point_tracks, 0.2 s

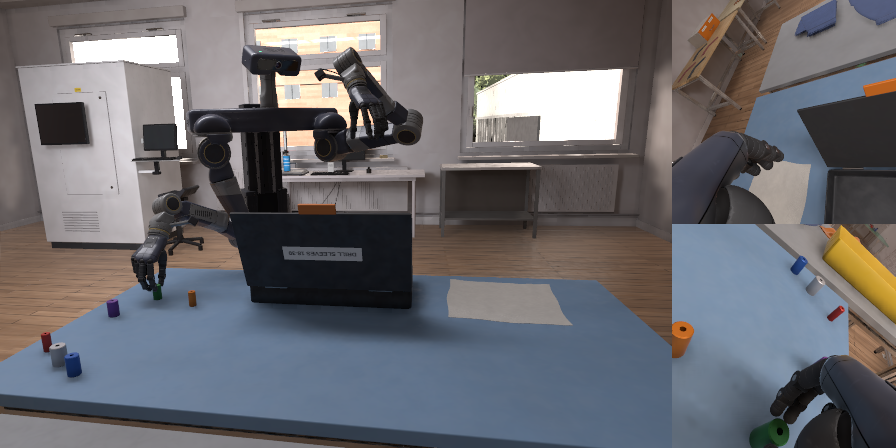R -512 172 1285, 3 98 21, -23 21 -95, 25, tips 15 27 124, 24 65 125, 6 67 125, -10 40 66, -22 39 60. L 73 -247 1255, 3 98 21, -41 -18 89, 96, tips 15 12 123, 21 -106 124, 4 -106 125, -13 -107 122, -28 -104 102. Base. Camera 470, -3 -98 -21
0: (150.4, 242.7, 1.259)
1: (159.9, 280.8, 1.306)
2: (150.4, 286.1, 1.264)
3: (0.015, 0.027, 0.124)
4: (0.024, 0.065, 0.125)
5: (0.006, 0.067, 0.125)
6: (-0.010, 0.040, 0.066)
7: (-0.022, 0.039, 0.060)
10: (360.6, 89.4, 1.229)
11: (352.0, 134.1, 1.307)
12: (371.5, 134.4, 1.203)
13: (0.015, 0.012, 0.123)
14: (0.021, -0.106, 0.124)
15: (0.004, -0.106, 0.125)
16: (-0.013, -0.107, 0.122)
17: (-0.028, -0.104, 0.102)
base: (0.000, 0.000, 0.000)

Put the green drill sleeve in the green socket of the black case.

0: (150.9, 247.2, 1.263)
1: (159.6, 285.5, 1.306)
2: (151.7, 290.1, 1.270)
3: (0.015, 0.031, 0.124)
4: (0.024, 0.060, 0.125)
5: (0.006, 0.062, 0.125)
7: (-0.021, 0.039, 0.060)
10: (360.6, 89.4, 1.230)
11: (352.0, 134.0, 1.307)
12: (371.4, 134.3, 1.203)
